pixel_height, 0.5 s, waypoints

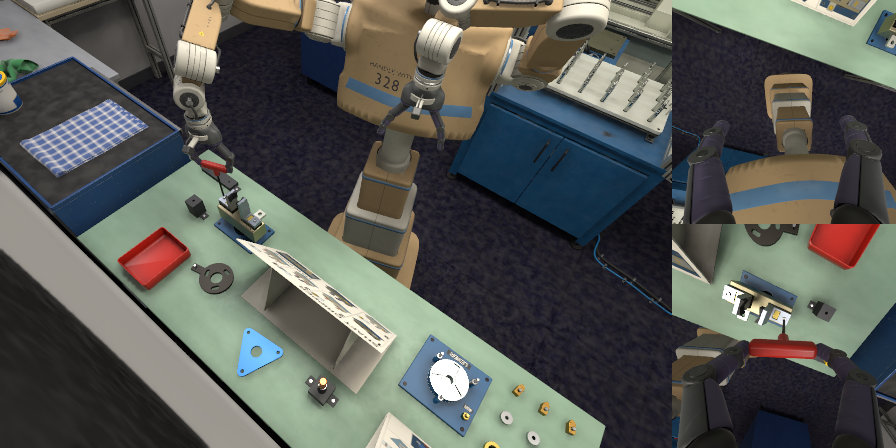R -294 746 705, 1 100 1, -96 1 28, 73, tips 0 -47 146, 0 43 147. L 218 588 674, 0 100 0, -95 0 31, 126, tips 0 75 146, 0 -74 147. Base. Camera 1004, 5 82 57, 100 -6 0

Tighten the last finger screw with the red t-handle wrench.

R214165250499541501485t500533493i500455487 L410136416 B500500500
